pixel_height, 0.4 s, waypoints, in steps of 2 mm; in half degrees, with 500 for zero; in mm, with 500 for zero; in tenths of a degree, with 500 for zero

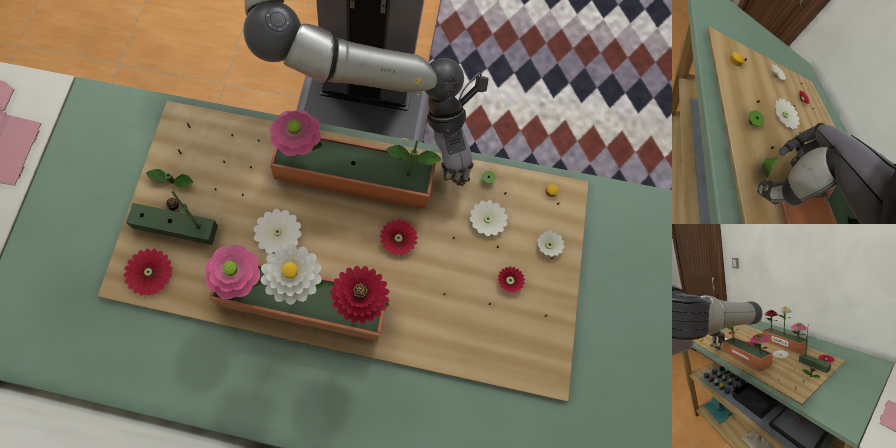R 210 1048 467, 0 100 1, 32 1 -95, 26, tips 13 12 105, 13 65 105, 5 37 62, -8 34 55. Base. Camera 1859, -1 95 32, 100 1 0

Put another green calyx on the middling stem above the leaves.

R452170402500500500497t500503500i500500500m500500501r500500501 B500500500
